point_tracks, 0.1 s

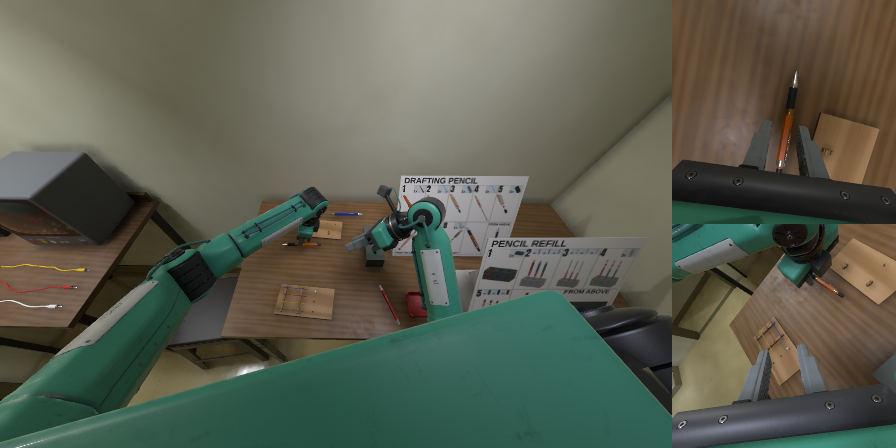R 49 54 617, -73 36 58, 48 -34 81, 30. L -132 55 835, -30 58 75, 1 -79 61, 28. Camera 745, 0 -62 -78
0: (390.9, 227.4, 0.547)
1: (349.0, 246.6, 0.597)
2: (356.5, 239.1, 0.637)
10: (306.3, 218.5, 0.745)
11: (300.4, 232.5, 0.850)
12: (299.0, 243.3, 0.820)

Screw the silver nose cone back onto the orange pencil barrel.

0: (390.8, 227.5, 0.547)
1: (348.9, 246.7, 0.596)
2: (356.4, 239.2, 0.637)
10: (310.4, 213.0, 0.702)
11: (303.6, 228.6, 0.807)
12: (302.3, 239.8, 0.777)
